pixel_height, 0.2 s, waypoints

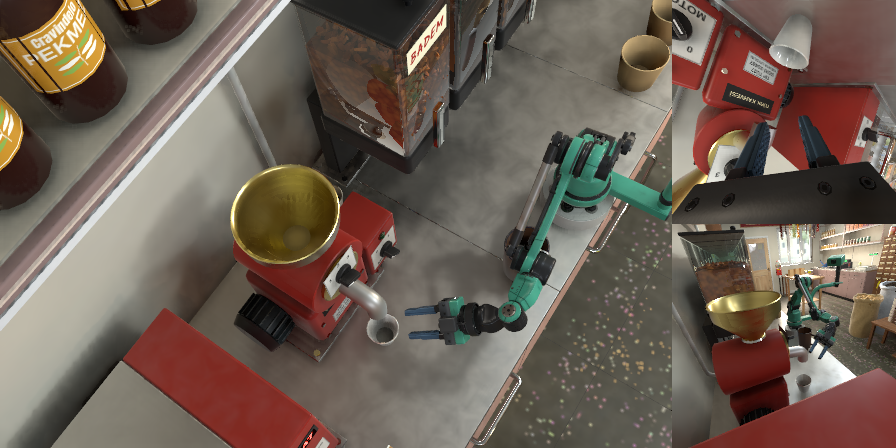R -32 1176 364, -93 37 9, 11 48 -87, 32. Camera 1332, -13 89 43, 99 15 0

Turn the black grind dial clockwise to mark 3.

R412320184516511508499
